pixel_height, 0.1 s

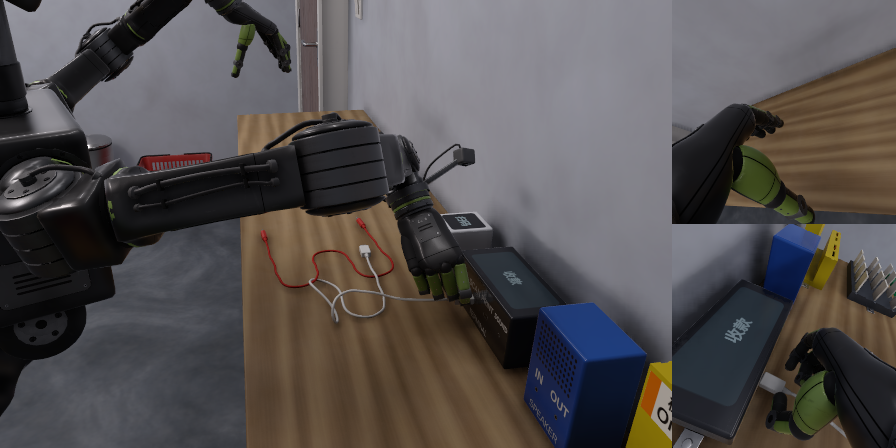R 180 464 724, 33 94 4, 15 -1 -99, 16, tips 17 25 106, 17 69 108, 6 43 74, -10 40 66, -21 39 59. L -157 225 1231, 0 100 0, -85 0 -52, 96, tips 15 12 123, 21 -106 124, 4 -106 125, -13 -107 122, -28 -104 102. Base. Camera 512, 0 43 90, 100 0 0

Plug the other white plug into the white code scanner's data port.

R437281074500490501501t500499500i500500500m500500500r500500500l500500499 L260068287 B500500500
